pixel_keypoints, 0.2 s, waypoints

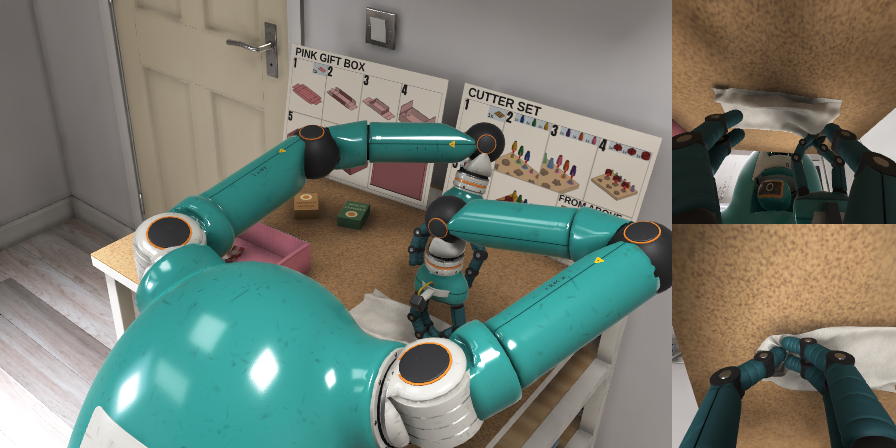R 169 192 1285, -1 85 52, -82 -31 49, 0, tips 0 -6 143, 12 6 145, -12 7 145. L 192 79 1373, -29 94 18, 78 33 -53, 89, tips 0 54 146, 12 -53 147, -12 -53 147. Base. Camera 897, 0 -85 -53

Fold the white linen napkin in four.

R603570495602660495592654495t500510495i500490496m500491496 L626469499633581496578546498t500501500i500499500m500500500 B500501500
